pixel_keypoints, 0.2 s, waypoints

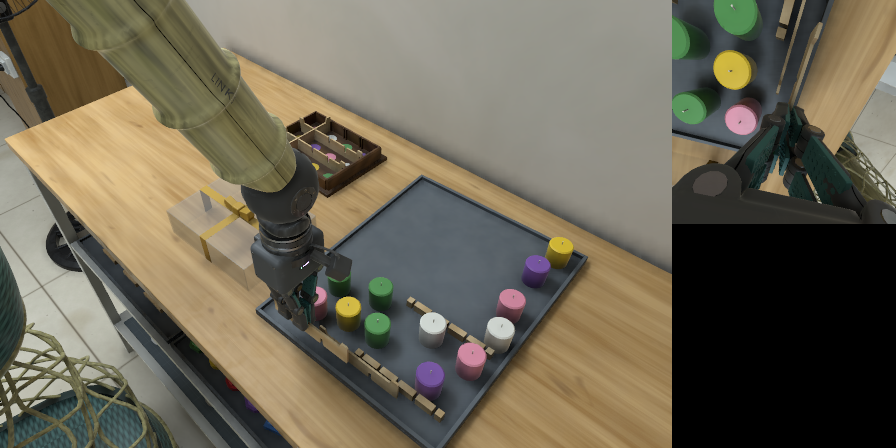R -56 122 749, 3 72 69, -67 53 -52, 2. Base. Camera 675, -3 -72 -69

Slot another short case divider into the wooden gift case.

R450496470463584473454595475 B500500500
